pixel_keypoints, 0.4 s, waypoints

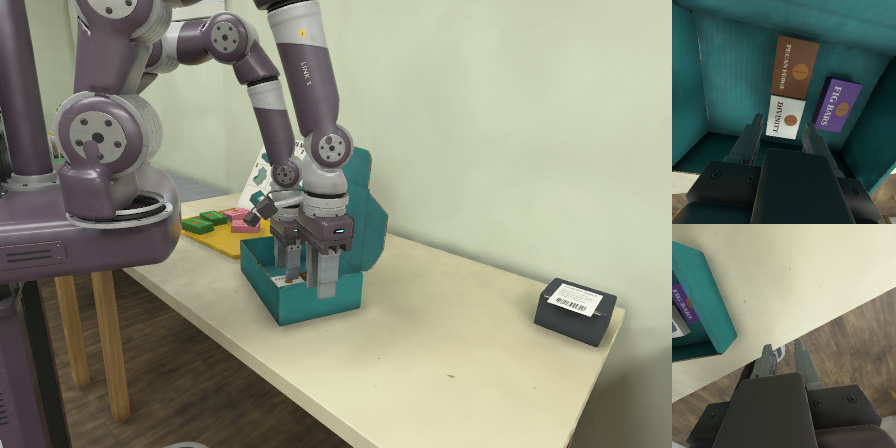R -25 97 655, -6 95 32, 46 31 -83, 30. L -112 101 929, -5 95 32, 47 30 -83, 57. Base. Camera 451, 5 -95 -32

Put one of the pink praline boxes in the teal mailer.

R487483500477579500491599500 L439443538442525537434509538 B500500500
